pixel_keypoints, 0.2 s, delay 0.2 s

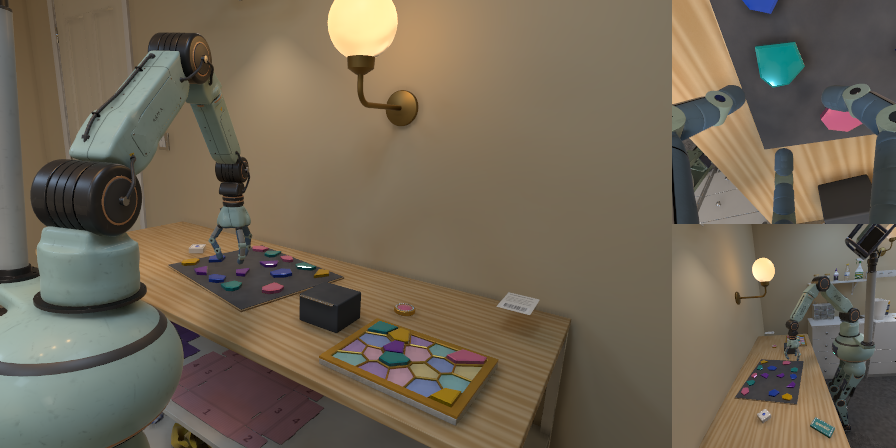R -296 92 1228, -2 97 22, 100 1 5, 69, tips 0 -43 146, 36 21 146, -37 21 146. Base. Camera 493, 2 -97 -23

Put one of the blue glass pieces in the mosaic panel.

R380492554366548551397547557t500499500i501500500m500500500 B500500500
